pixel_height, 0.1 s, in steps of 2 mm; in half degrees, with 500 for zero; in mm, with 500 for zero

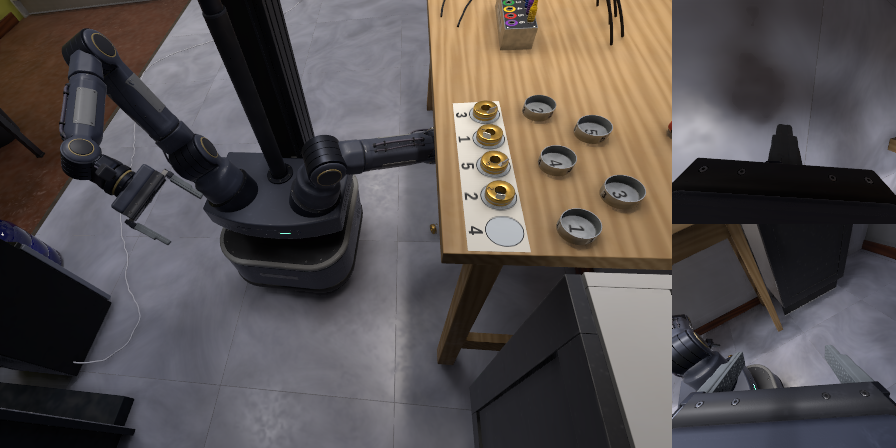R -429 585 455, 74 60 -31, -49 17 -85, 110. L 353 1208 843, 13 88 -45, -11 -44 -89, 0. Camera 1284, -12 82 56, 99 15 0

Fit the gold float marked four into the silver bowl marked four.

R180216349500500500500 L459210041493500529500
